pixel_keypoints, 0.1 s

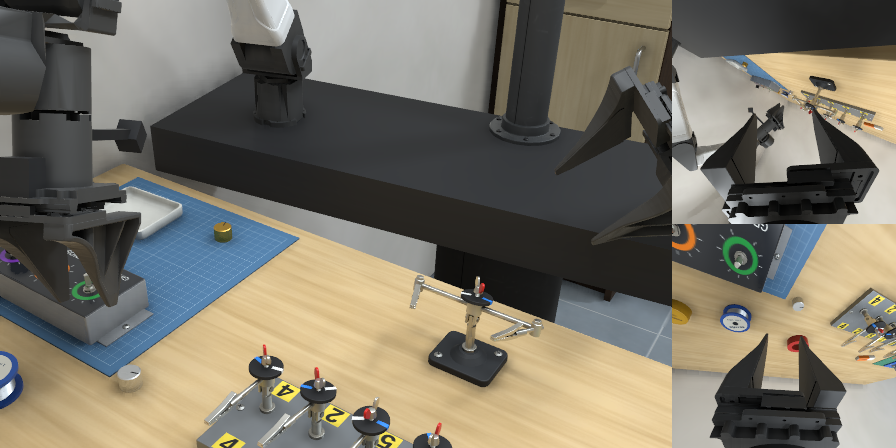R -205 55 656, -3 99 13, 96 6 -26, 42. L 232 -21 741, -89 42 17, 32 85 -42, 75. Camera 478, 0 -86 -52

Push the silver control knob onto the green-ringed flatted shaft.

R256394498227611487301610508 L863382500
